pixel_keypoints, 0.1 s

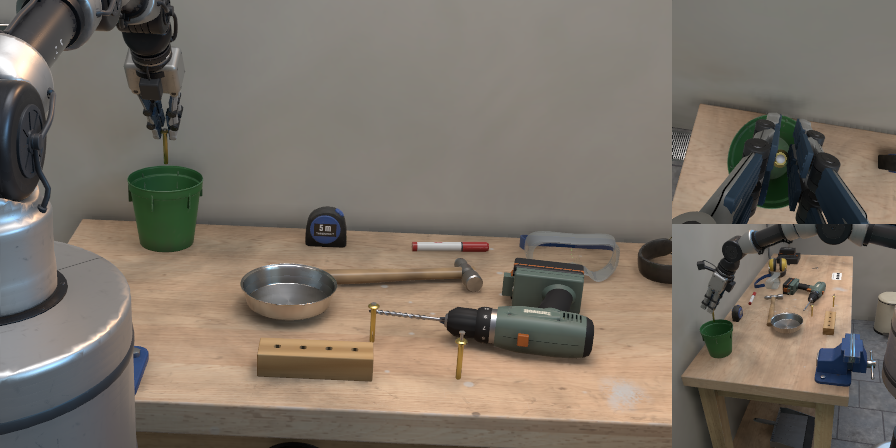R -288 -173 1899, 2 59 81, 100 6 -7, 15. Camera 1666, 4 -92 -38

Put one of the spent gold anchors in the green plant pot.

R320277499324351499336351499
